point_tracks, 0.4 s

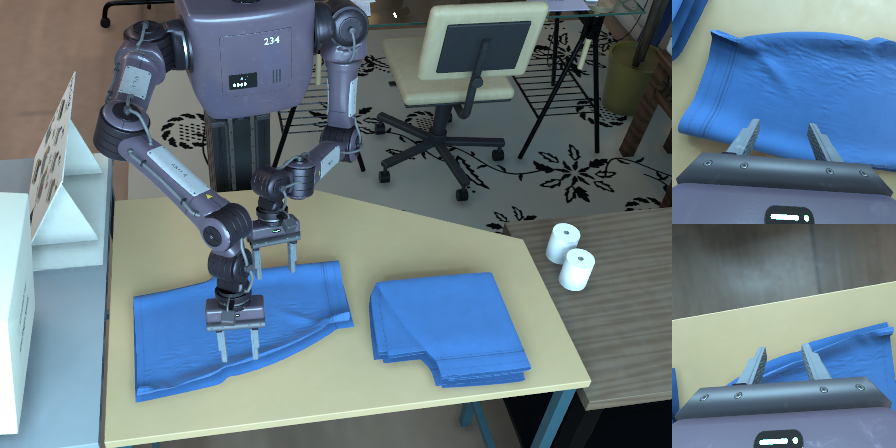R -190 256 1535, 3 88 47, -99 7 -8, 50. L -137 103 1744, 1 91 41, -91 18 -36, 69. Base. Camera 1363, 5 -72 -69
0: (233.5, 301.6, 1.479)
1: (256.6, 350.8, 1.538)
2: (221.1, 353.8, 1.532)
10: (271.7, 220.1, 1.695)
11: (255.4, 272.8, 1.728)
12: (292.6, 265.0, 1.761)
base: (0.000, 0.000, 0.000)

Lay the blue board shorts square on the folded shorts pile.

0: (219.3, 298.1, 1.488)
1: (241.1, 340.1, 1.566)
2: (206.2, 341.1, 1.562)
